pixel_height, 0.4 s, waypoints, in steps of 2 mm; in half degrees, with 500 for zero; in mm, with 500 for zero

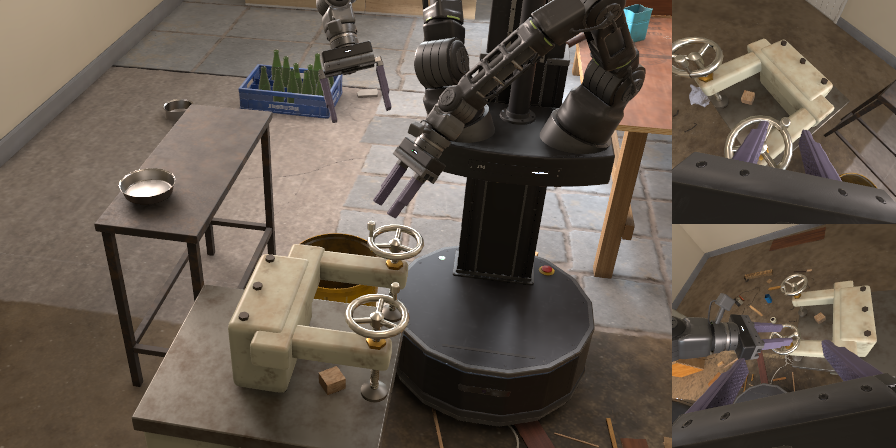R 55 769 1565, 23 72 -66, -97 17 -15, 110. L 112 932 1434, -56 77 -31, -48 0 88, 48. Camera 1746, 0 56 83, 100 0 0

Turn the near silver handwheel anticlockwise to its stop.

R360109488500500500500 L371226383500500501494
